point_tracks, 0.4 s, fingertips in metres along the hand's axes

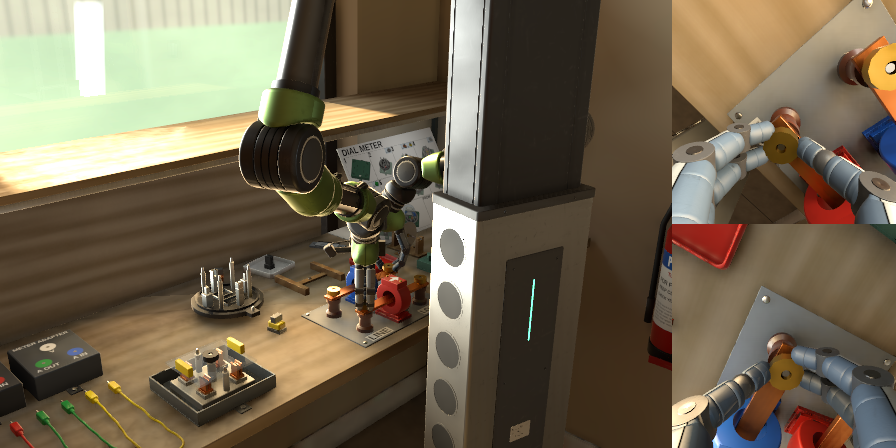R 126 95 1620, 8 94 32, 97 0 -24, 17, tips 0 -18 144, 12 15 146, -12 18 146. L 61 162 1433, 0 96 27, 3 -27 96, 18, tips 0 18 144, 12 -16 146, -12 -19 146. Base. Camera 702, -1 -94 -33
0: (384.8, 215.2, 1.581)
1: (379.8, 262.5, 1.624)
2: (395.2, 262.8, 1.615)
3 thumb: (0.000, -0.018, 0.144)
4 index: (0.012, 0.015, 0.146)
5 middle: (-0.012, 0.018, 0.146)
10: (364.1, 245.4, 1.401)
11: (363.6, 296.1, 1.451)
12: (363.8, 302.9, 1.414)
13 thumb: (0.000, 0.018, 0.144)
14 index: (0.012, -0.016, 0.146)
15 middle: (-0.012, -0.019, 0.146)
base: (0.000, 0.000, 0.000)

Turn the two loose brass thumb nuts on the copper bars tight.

0: (385.4, 215.1, 1.580)
1: (382.8, 262.4, 1.622)
2: (391.9, 263.1, 1.614)
3 thumb: (0.000, 0.008, 0.132)
4 index: (0.012, -0.005, 0.136)
5 middle: (-0.012, -0.006, 0.134)
10: (365.3, 245.1, 1.400)
11: (365.1, 296.8, 1.445)
12: (364.0, 301.0, 1.422)
13 thumb: (0.000, -0.009, 0.130)
14 index: (0.012, 0.006, 0.137)
15 middle: (-0.012, 0.003, 0.136)
